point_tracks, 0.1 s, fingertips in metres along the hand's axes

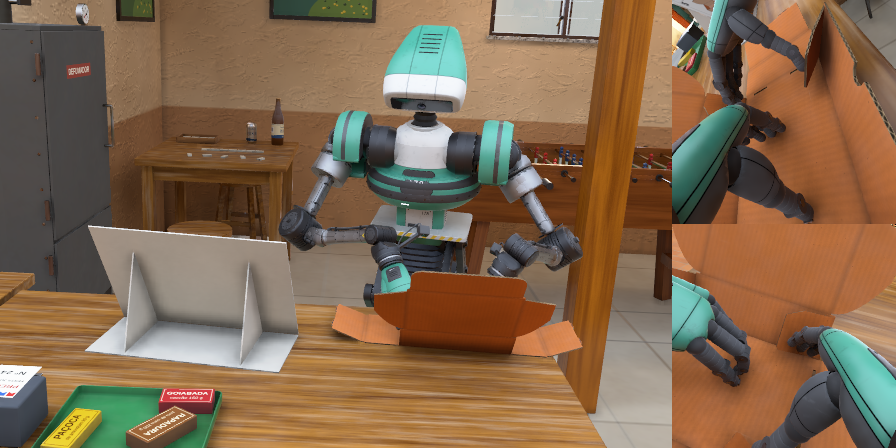R 194 220 1696, 42 89 18, -9 23 -97, 96, tips 15 -18 119, 21 113 120, 4 115 120, -13 116 116, -28 112 97. L 306 244 1704, -6 97 23, 99 2 17, 90, tips 15 6 125, 20 -99 126, 4 -99 125, -12 -101 121, -28 -99 105. Base. Camera 1461, 4 -96 -26
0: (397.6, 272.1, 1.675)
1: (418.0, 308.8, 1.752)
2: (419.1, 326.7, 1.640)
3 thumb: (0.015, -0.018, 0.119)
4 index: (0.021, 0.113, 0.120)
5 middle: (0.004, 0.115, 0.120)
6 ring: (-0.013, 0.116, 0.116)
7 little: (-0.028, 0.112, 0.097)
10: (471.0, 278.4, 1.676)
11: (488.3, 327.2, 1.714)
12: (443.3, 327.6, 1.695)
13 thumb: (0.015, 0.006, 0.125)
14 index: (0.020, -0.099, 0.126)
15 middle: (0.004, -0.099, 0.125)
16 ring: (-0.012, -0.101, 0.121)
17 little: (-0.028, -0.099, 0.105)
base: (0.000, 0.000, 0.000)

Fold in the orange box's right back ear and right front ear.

0: (400.5, 275.4, 1.674)
1: (420.2, 312.1, 1.752)
2: (421.4, 330.4, 1.640)
3 thumb: (0.015, -0.028, 0.114)
4 index: (0.022, 0.122, 0.115)
5 middle: (0.004, 0.119, 0.117)
6 ring: (-0.013, 0.120, 0.114)
7 little: (-0.028, 0.116, 0.093)
10: (470.9, 283.5, 1.679)
11: (485.1, 331.8, 1.716)
12: (446.2, 332.3, 1.700)
13 thumb: (0.015, -0.003, 0.127)
14 index: (0.020, -0.099, 0.127)
15 middle: (0.004, -0.097, 0.126)
16 ring: (-0.012, -0.101, 0.122)
17 little: (-0.028, -0.100, 0.104)
